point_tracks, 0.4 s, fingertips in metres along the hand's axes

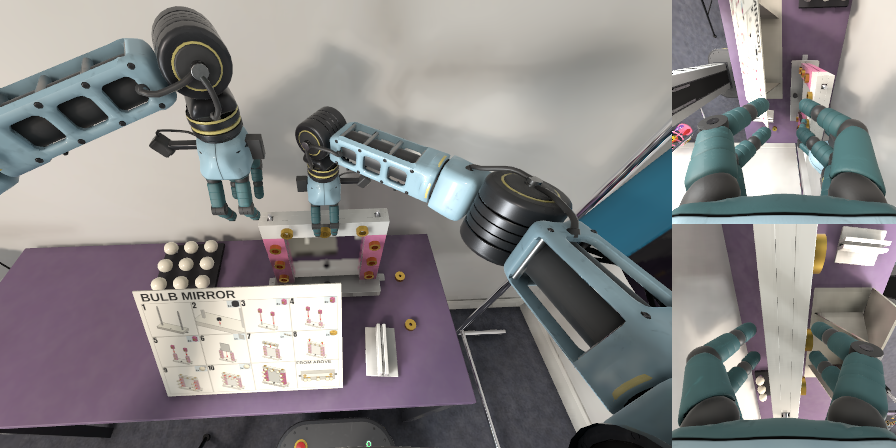R -24 -14 652, 0 62 78, 5 78 -62, 56, tips 18 -36 131, 19 36 131, -19 38 131, -19 -36 131. L -146 -35 463, -1 62 79, -3 -79 62, 30, tips 18 23 131, 19 -23 131, -19 -23 130, -19 23 131. Base. Head -2 52. Camera 1545, 0 -61 -79
0: (322.7, 177.3, 0.558)
1: (324.0, 204.5, 0.676)
2: (324.8, 230.4, 0.628)
3 thumb: (0.018, -0.036, 0.131)
4 index: (0.019, 0.036, 0.131)
5 middle: (-0.019, 0.038, 0.131)
6 ring: (-0.019, -0.036, 0.131)
10: (221.6, 138.0, 0.369)
11: (246.6, 190.3, 0.478)
12: (241.6, 213.3, 0.447)
13 thumb: (0.018, 0.023, 0.131)
14 index: (0.019, -0.023, 0.131)
15 middle: (-0.019, -0.023, 0.130)
16 ring: (-0.019, 0.023, 0.131)
base: (0.000, 0.000, 0.000)
head: (-0.041, 0.906)

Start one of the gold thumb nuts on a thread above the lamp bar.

0: (322.6, 174.6, 0.552)
1: (323.8, 202.2, 0.670)
2: (324.7, 228.8, 0.622)
3 thumb: (0.018, -0.037, 0.131)
4 index: (0.019, 0.038, 0.131)
5 middle: (-0.019, 0.037, 0.131)
6 ring: (-0.019, -0.037, 0.132)
10: (221.7, 138.0, 0.368)
11: (246.6, 190.3, 0.478)
12: (241.6, 213.4, 0.447)
14 index: (0.019, -0.024, 0.131)
